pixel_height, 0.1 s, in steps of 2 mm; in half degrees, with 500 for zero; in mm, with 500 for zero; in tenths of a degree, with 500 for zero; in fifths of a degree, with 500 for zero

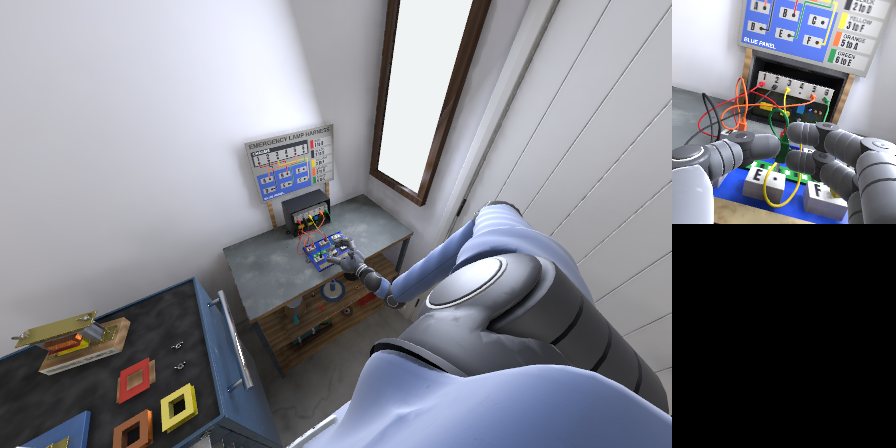R -12 766 718, -60 3 80, 78 -18 60, 5, tips 0 -15 158, 15 12 160, -15 12 160. Base. Head -41 41. Camera 1642, 0 66 75, 100 0 0

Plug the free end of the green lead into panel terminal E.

R333244437500500500495t500503499i500499499m500498499 B500500500
